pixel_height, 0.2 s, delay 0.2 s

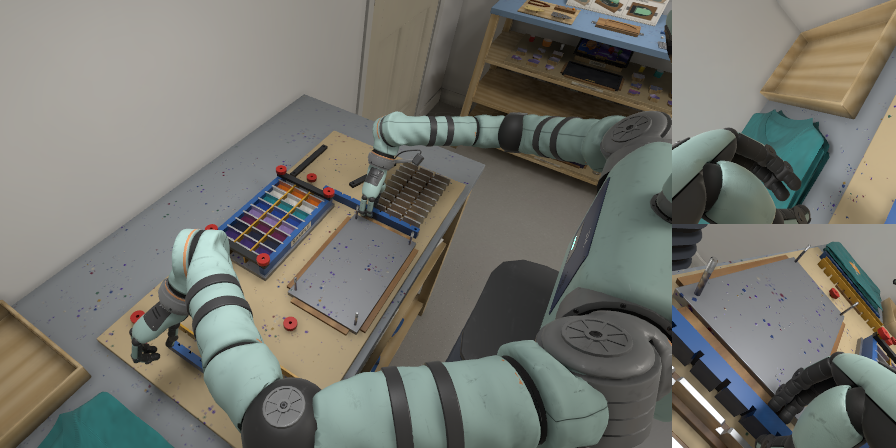R 127 747 745, 5 100 8, -53 9 -85, 19, tips 12 24 104, 20 55 105, 5 55 105. L -251 653 317, -1 100 -1, 77 2 64, 13, tips 13 -28 103, 20 -53 104, 5 -54 104. Base. Camera 784, 4 73 68, 100 -5 0

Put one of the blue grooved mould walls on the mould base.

R370208039500500500501t500500500i500500500m500500500 L167347131501534501506t499504501i501497501m500499501 B500500500
